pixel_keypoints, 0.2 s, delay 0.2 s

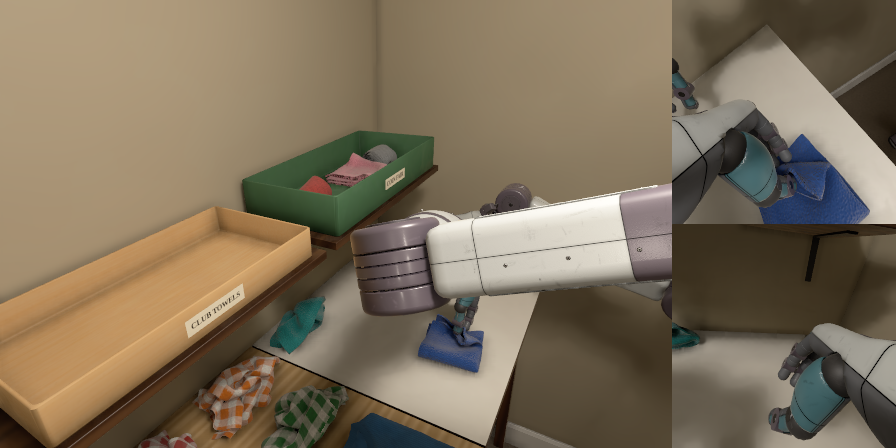R 305 97 1241, -34 92 19, -61 -37 70, 44, tips 21 26 153, 30 90 155, 6 90 154. L 312 252 1077, -12 98 15, -53 6 -84, 21, tips 21 -37 153, 30 -79 155, 6 -79 154. Base. Camera 1518, -5 -91 -41

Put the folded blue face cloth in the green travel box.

R621491500614557497595541502t500500500i500500500m500499500 L630577496621650498626640504t500505500i500495500m500494500 B500500500
